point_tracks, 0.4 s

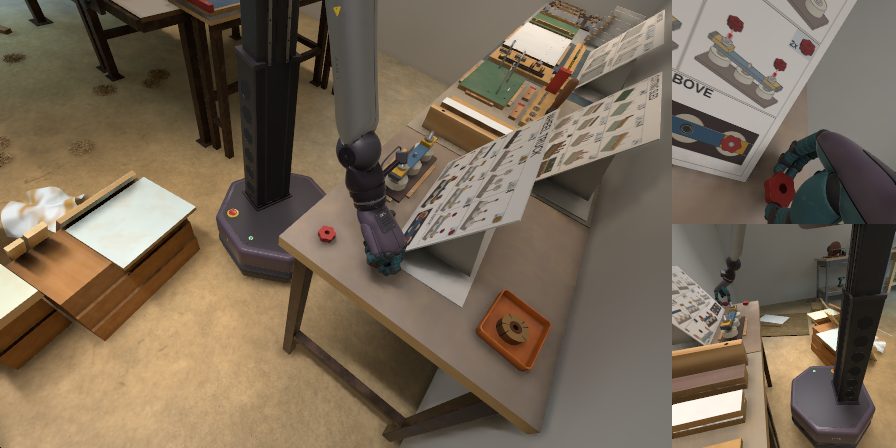R 86 69 674, -17 60 78, 63 68 -39, 32, tips 15 22 124, 24 69 126, 6 69 126, -10 40 58, -21 39 53. Base. Camera 1412, 17 -60 -78
0: (394.5, 221.4, 0.581)
1: (368.3, 247.6, 0.684)
2: (385.1, 265.5, 0.664)
3: (0.015, 0.022, 0.124)
4: (0.024, 0.069, 0.126)
5: (0.006, 0.069, 0.126)
6: (-0.010, 0.040, 0.058)
7: (-0.021, 0.039, 0.053)
base: (0.000, 0.000, 0.000)

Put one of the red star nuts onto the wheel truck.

0: (382.2, 190.2, 0.575)
1: (358.4, 224.5, 0.674)
2: (372.8, 234.4, 0.665)
3: (0.017, 0.043, 0.118)
4: (0.022, 0.058, 0.123)
5: (0.006, 0.059, 0.121)
6: (-0.010, 0.042, 0.056)
7: (-0.021, 0.040, 0.052)
